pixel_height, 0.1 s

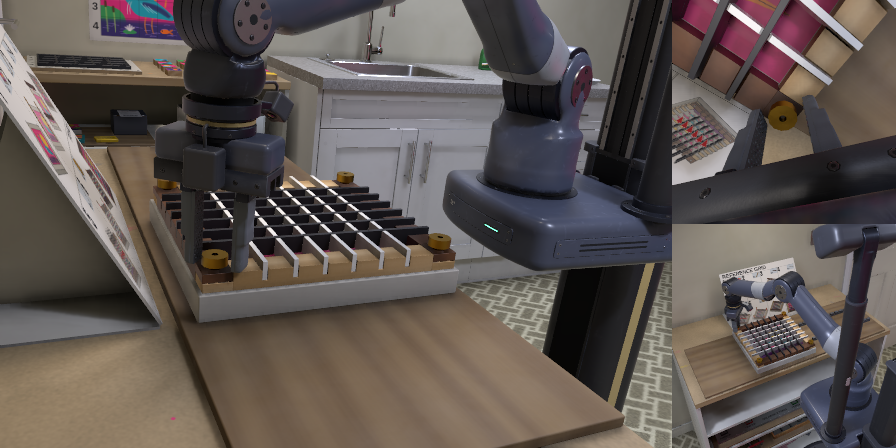R -94 250 586, -1 100 1, 97 1 -25, 37. Base. Camera 329, 3 34 94, 100 -9 0

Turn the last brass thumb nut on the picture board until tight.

R217248084500500500500 B500500500
